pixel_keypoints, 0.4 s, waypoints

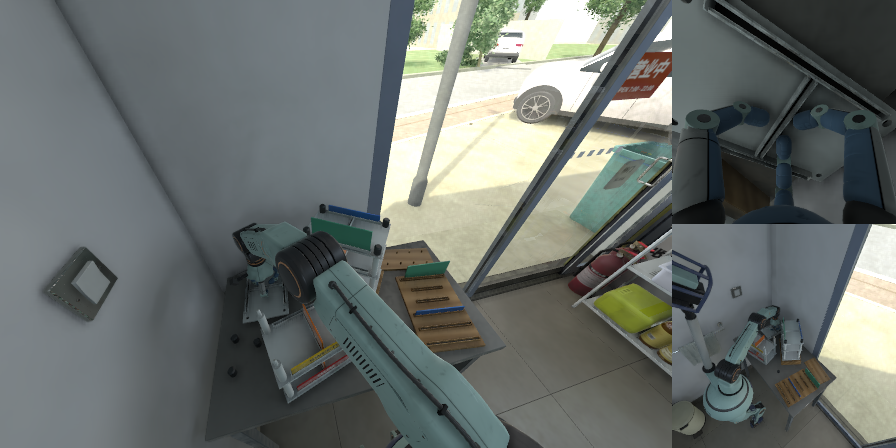R -261 234 837, 0 76 64, -23 -63 74, 28, tips 0 -26 133, 17 10 131, -17 10 131. Base. Camera 747, 0 -76 -65

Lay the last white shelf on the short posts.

R423561500430598505430586495t500507500i497499501m502499502
